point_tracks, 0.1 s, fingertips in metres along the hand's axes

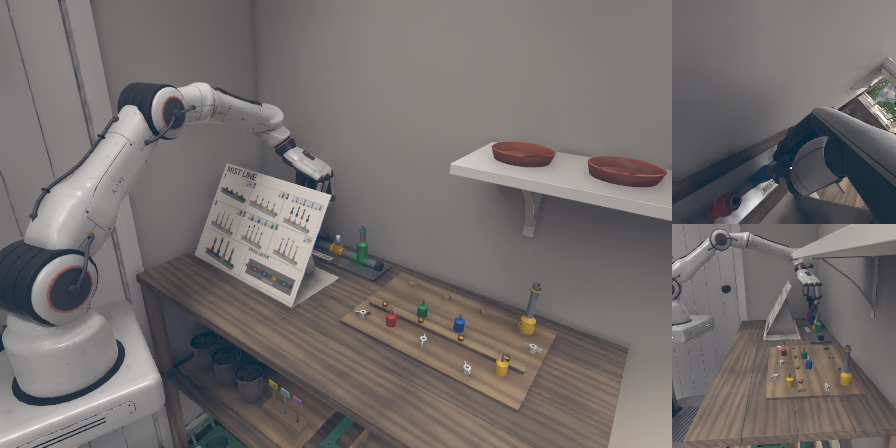R -65 -53 1296, -2 91 41, 99 7 -11, 7, tips 20 51 176, 33 80 177, 8 78 177, -15 61 79, -31 59 72. Base. Camera 639, 2 -91 -41
0: (313.8, 167.9, 1.247)
1: (309.6, 205.3, 1.298)
2: (318.3, 205.9, 1.295)
3 thumb: (0.020, 0.051, 0.176)
4 index: (0.033, 0.080, 0.177)
5 middle: (0.008, 0.078, 0.177)
6 ring: (-0.015, 0.061, 0.079)
7 little: (-0.031, 0.059, 0.072)
base: (0.000, 0.000, 0.000)

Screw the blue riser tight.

0: (314.1, 167.8, 1.245)
1: (309.3, 205.7, 1.293)
2: (319.0, 205.1, 1.299)
3 thumb: (0.020, 0.049, 0.176)
4 index: (0.033, 0.082, 0.177)
5 middle: (0.008, 0.081, 0.177)
6 ring: (-0.014, 0.061, 0.079)
7 little: (-0.030, 0.059, 0.072)
